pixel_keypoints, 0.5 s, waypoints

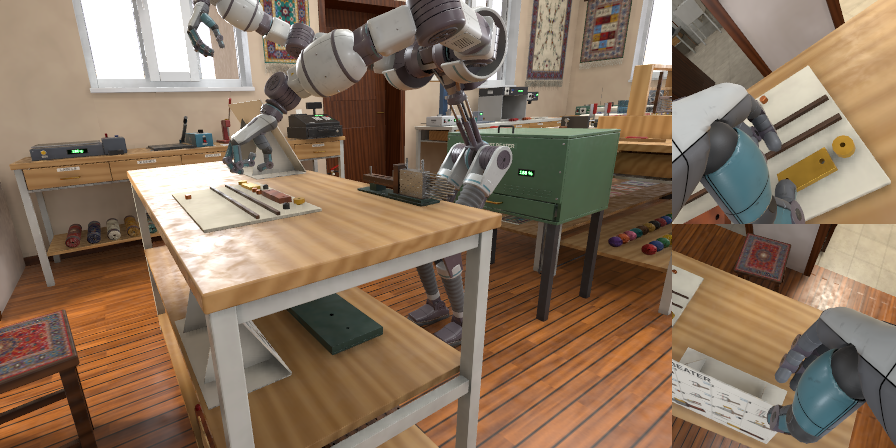R -474 -694 1473, 59 76 27, -71 64 -28, 30, tips 21 33 153, 30 83 154, 6 83 154. L -247 -147 1095, 6 95 30, 84 -20 50, 24, tips 24 -27 133, 25 -89 135, 9 -54 93. Camera 1034, -4 -96 -29

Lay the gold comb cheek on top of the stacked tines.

R358194500383232499375239501t500500500i500500500m500500500 L410385521423444521407447517t500500500i500500499m500500500
